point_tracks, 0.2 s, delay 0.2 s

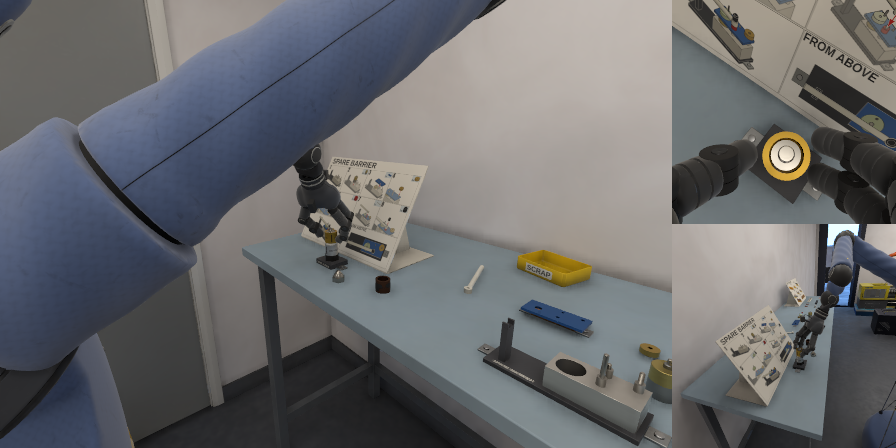R -17 22 967, 20 69 70, 94 7 -34, 40, tips 0 -32 177, 15 30 178, -15 30 178. Base. Camera 389, -3 -96 -28
0: (318.3, 198.9, 0.883)
1: (318.7, 230.3, 0.977)
2: (338.9, 231.9, 0.956)
3: (0.000, -0.032, 0.177)
4: (0.015, 0.030, 0.178)
5: (-0.015, 0.030, 0.178)
base: (0.000, 0.000, 0.000)

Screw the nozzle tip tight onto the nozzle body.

0: (318.6, 196.7, 0.882)
1: (318.2, 228.6, 0.975)
2: (339.4, 230.2, 0.955)
3: (0.000, -0.033, 0.176)
4: (0.015, 0.032, 0.178)
5: (-0.015, 0.031, 0.178)
